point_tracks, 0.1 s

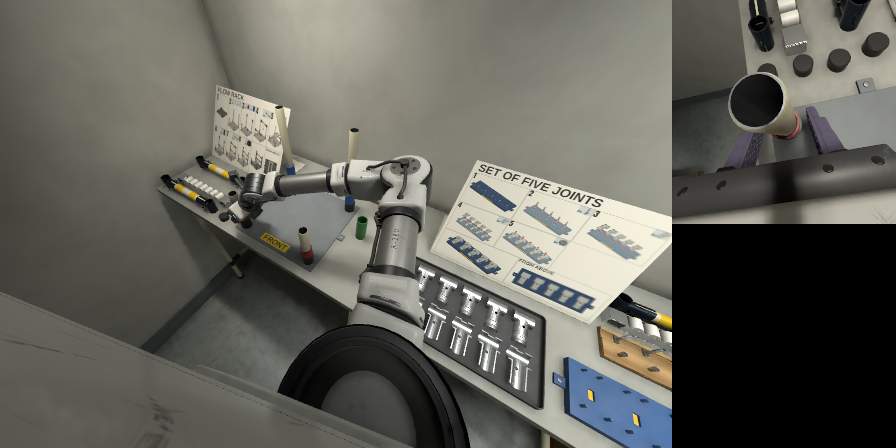R -315 -34 751, -52 25 82, 53 -66 54, 54. Base. Camera 622, 0 -64 -77
0: (248.3, 201.0, 0.653)
1: (232.5, 220.0, 0.731)
2: (249.1, 206.1, 0.771)
base: (0.000, 0.000, 0.000)

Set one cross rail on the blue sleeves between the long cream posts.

0: (249.3, 199.0, 0.640)
1: (233.1, 218.6, 0.718)
2: (250.0, 204.5, 0.758)
